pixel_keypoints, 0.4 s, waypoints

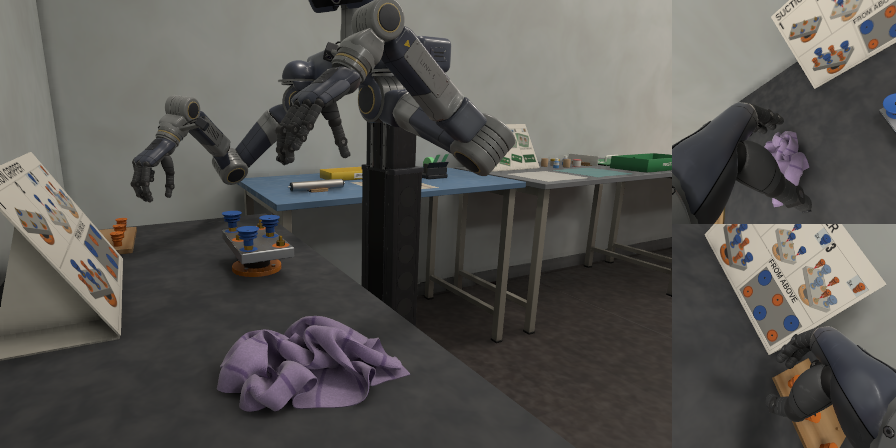R -443 -74 1146, 2 97 23, -53 20 -82, 44, tips 15 17 124, 24 76 126, 6 76 125, -10 40 66, -21 39 59. L -35 -116 756, 1 97 25, 84 -14 52, 96, tips 15 12 123, 21 -106 124, 4 -106 125, -13 -107 122, -28 -104 102. Base. Camera 1213, 0 -97 -25

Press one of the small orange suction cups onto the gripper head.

R287387590302450585283455594t500500500i500500500m500499500r500500500l499500500 L477279500 B500500500
